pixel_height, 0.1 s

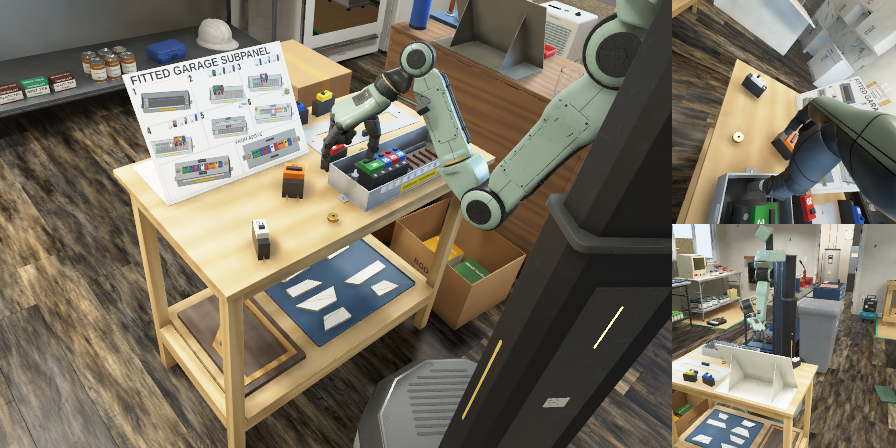R 95 654 1024, -3 100 9, -96 -1 -27, 58, tips 20 3 148, 20 109 150, 8 52 89, -13 49 79. Base. Camera 797, 7 64 76, 99 -10 0

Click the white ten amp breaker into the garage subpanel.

R336158143512474506499t500500500i500500500m500500500r500500500 B500500500
